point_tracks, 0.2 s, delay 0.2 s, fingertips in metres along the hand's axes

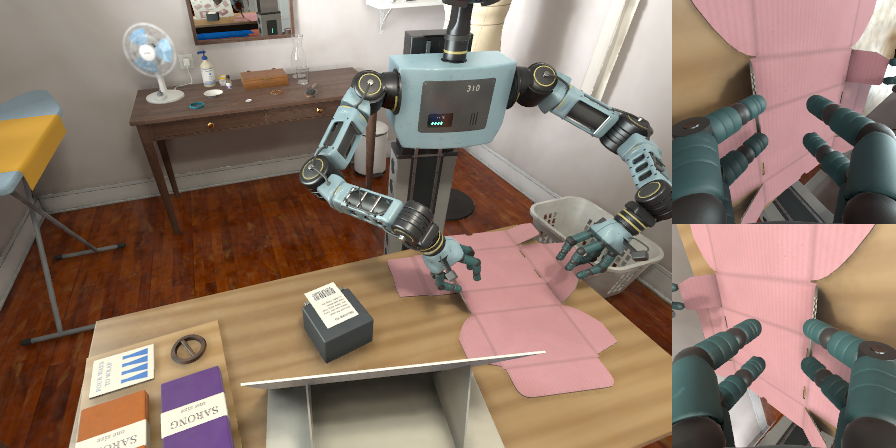R 295 123 916, 63 57 52, -76 57 30, 32, tips 19 -25 132, 19 23 130, -19 23 130, -19 -25 131. L 565 98 942, -61 68 41, -78 -44 -44, 31, tips 18 26 131, 19 -22 130, -19 -22 130, -19 25 131. Base. Camera 1520, -2 -80 -60
0: (436.0, 248.0, 0.854)
1: (471.6, 269.7, 0.909)
2: (452.3, 281.7, 0.924)
3 thumb: (0.019, -0.025, 0.132)
4 index: (0.019, 0.023, 0.130)
5 middle: (-0.019, 0.023, 0.130)
6 ring: (-0.019, -0.025, 0.131)
10: (616.9, 230.2, 0.893)
11: (565.9, 259.8, 0.930)
12: (577.1, 268.2, 0.953)
13 thumb: (0.018, 0.026, 0.131)
14 index: (0.019, -0.022, 0.130)
15 middle: (-0.019, -0.022, 0.130)
16 ring: (-0.019, 0.025, 0.131)
base: (0.000, 0.000, 0.000)

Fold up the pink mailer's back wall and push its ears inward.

0: (418.1, 269.2, 0.847)
1: (453.2, 281.5, 0.914)
2: (437.1, 293.5, 0.929)
4 index: (0.019, 0.019, 0.130)
5 middle: (-0.019, 0.023, 0.131)
10: (638.7, 246.4, 0.894)
11: (581.4, 267.3, 0.943)
12: (590.8, 276.7, 0.964)
14 index: (0.019, -0.021, 0.130)
15 middle: (-0.019, -0.023, 0.131)
16 ring: (-0.019, 0.026, 0.131)
